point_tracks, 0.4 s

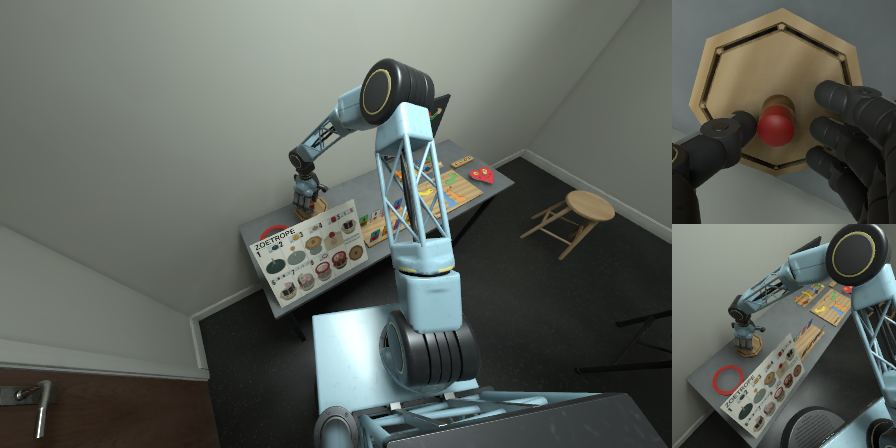R -125 -101 1080, 0 57 82, -50 71 -50, 42, tips 0 -34 176, 30 32 178, 0 31 178, -30 31 178. Camera 917, 0 -59 -81
0: (306.4, 184.3, 0.981)
1: (312.6, 197.9, 1.095)
2: (305.4, 206.5, 1.064)
3: (0.000, -0.034, 0.176)
4: (0.030, 0.032, 0.178)
5: (0.000, 0.031, 0.178)
6: (-0.030, 0.031, 0.178)

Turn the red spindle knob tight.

0: (307.2, 184.1, 0.983)
1: (308.2, 197.3, 1.098)
2: (310.7, 206.8, 1.063)
4: (0.030, 0.031, 0.178)
